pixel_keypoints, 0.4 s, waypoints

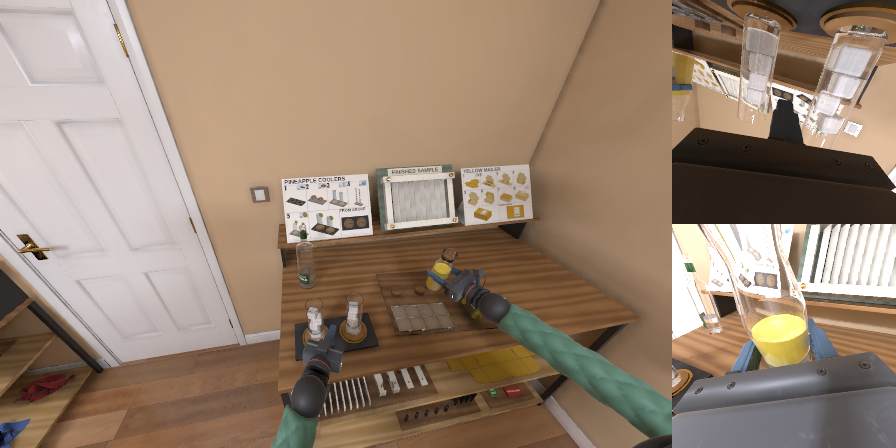R 379 170 841, -52 -42 74, 83 -46 32, 57. L -11 348 738, 27 -37 89, -96 -14 23, 0. Base. Camera 803, 0 -86 -51

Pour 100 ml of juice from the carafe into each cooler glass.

R600587539566570513574554509 L484706500492654502500658498 B500500500
